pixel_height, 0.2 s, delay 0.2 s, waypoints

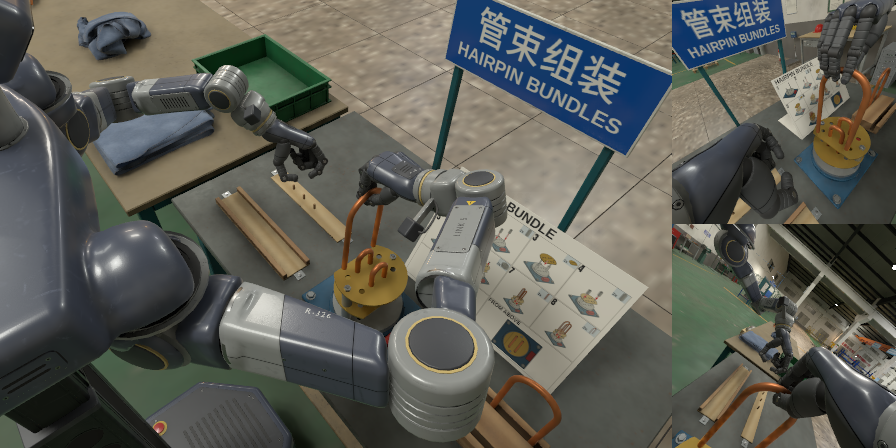R 58 583 575, -34 87 34, -61 -48 63, 0, tips 16 38 125, 21 52 126, 4 52 124, -12 52 122, -28 50 109. L -64 660 691, 13 90 -40, -95 0 -32, 11, tips 18 -29 106, 18 -65 108, 6 -43 74, -10 -40 66, -22 -39 60. Base. Camera 942, 0 76 66, 100 -1 0

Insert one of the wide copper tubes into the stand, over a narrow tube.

R362193359500500500500t504516495i499495498m500501500r500499499l500500500 L302180283t500500500i500500500m500500500r500500500l500500499 B500500500
